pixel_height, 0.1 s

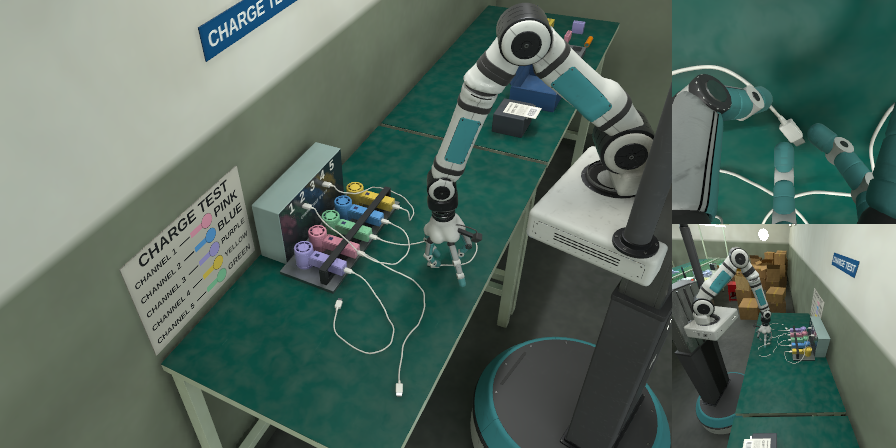R 218 1170 1195, 9 100 -1, -99 9 10, 41, tips 0 -29 146, 113 -37 129, 17 23 147, -17 23 147, -110 -36 132. Base. Camera 1218, -5 65 76, 100 7 0

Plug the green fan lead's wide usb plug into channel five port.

R446257041500501500501t500500500i500500500m500500500r500500500l497499497 B500500500
